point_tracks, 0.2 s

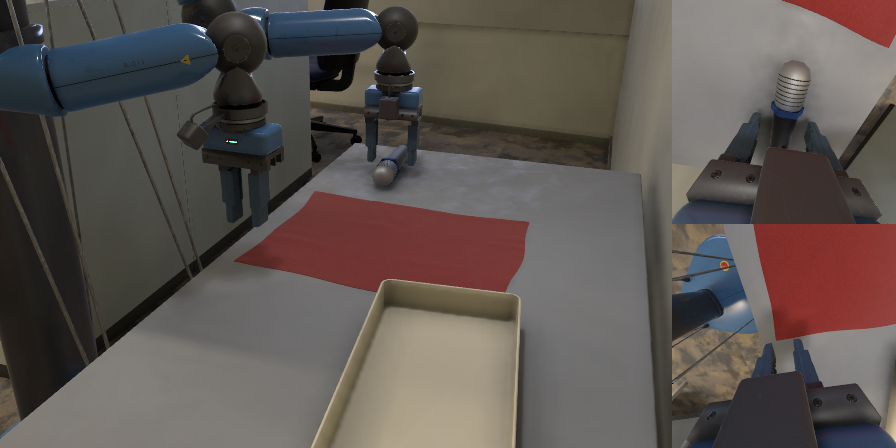R -120 -15 909, 1 91 41, 92 15 -35, 28. L 102 -125 1230, 0 91 41, -96 -12 27, 64. Base. Camera 428, -1 -91 -41
0: (240.4, 125.8, 0.860)
1: (230.8, 209.6, 0.918)
2: (261.9, 214.8, 0.901)
10: (393.1, 89.0, 1.181)
11: (368.6, 152.4, 1.241)
12: (413.7, 156.5, 1.218)
base: (0.000, 0.000, 0.000)

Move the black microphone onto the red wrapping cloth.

0: (240.6, 126.0, 0.860)
1: (231.0, 209.9, 0.918)
2: (262.1, 215.0, 0.901)
10: (392.2, 98.6, 1.188)
11: (368.1, 161.2, 1.248)
12: (412.9, 165.4, 1.225)
